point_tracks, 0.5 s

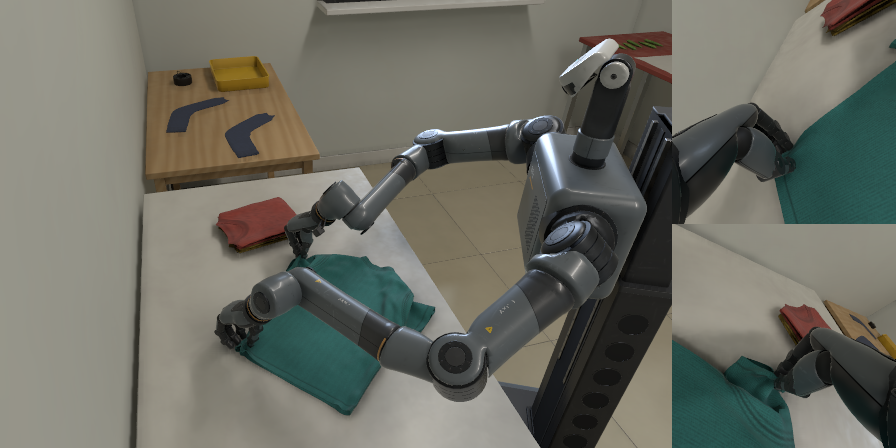R -93 74 1369, -1 81 59, -87 -30 40, 0, tips 17 39 125, 24 49 125, 6 50 126, -13 47 121. L -201 251 1148, -3 81 58, 86 31 -40, 10, tips 16 -32 124, 24 -58 125, 6 -58 125, -14 -61 121. Base. Camera 1671, 2 -81 -58
0: (298.1, 213.7, 1.299)
1: (302.6, 252.4, 1.365)
2: (296.2, 249.9, 1.373)
3: (0.017, 0.039, 0.125)
4: (0.024, 0.049, 0.125)
5: (0.006, 0.050, 0.126)
6: (-0.013, 0.047, 0.121)
10: (239.3, 297.2, 1.078)
11: (249.2, 339.8, 1.142)
12: (238.4, 334.3, 1.154)
13: (0.016, -0.032, 0.124)
14: (0.024, -0.058, 0.125)
15: (0.006, -0.058, 0.125)
16: (-0.014, -0.061, 0.121)
base: (0.000, 0.000, 0.000)

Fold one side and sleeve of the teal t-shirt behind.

0: (298.0, 213.8, 1.299)
1: (302.4, 252.5, 1.366)
2: (296.1, 250.0, 1.374)
3: (0.020, 0.063, 0.115)
4: (0.023, 0.038, 0.120)
5: (0.006, 0.041, 0.121)
6: (-0.013, 0.048, 0.121)
10: (240.8, 299.0, 1.076)
11: (248.8, 340.6, 1.142)
12: (241.6, 336.9, 1.150)
13: (0.016, -0.042, 0.123)
14: (0.023, -0.048, 0.124)
15: (0.006, -0.047, 0.124)
16: (-0.013, -0.052, 0.121)
